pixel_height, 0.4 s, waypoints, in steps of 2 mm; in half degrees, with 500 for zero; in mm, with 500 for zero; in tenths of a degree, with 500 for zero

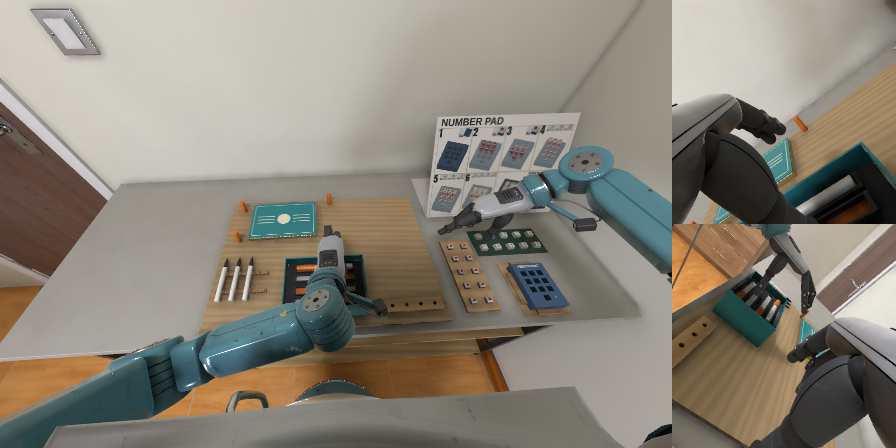R 301 439 321, -20 98 0, -98 -20 1, 71, tips 15 -12 123, 16 106 124, 6 43 78. L 0 479 279, 6 91 41, 11 40 -91, 96, tips 15 12 123, 24 -105 124, 7 -106 125. Base. Camera 1392, 0 78 62, 100 0 0

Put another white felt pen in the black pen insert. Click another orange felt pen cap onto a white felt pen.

R463233477500500500494t499510501i499496501m500501496 L334256457t500490502i500504501m500505500 B500500500
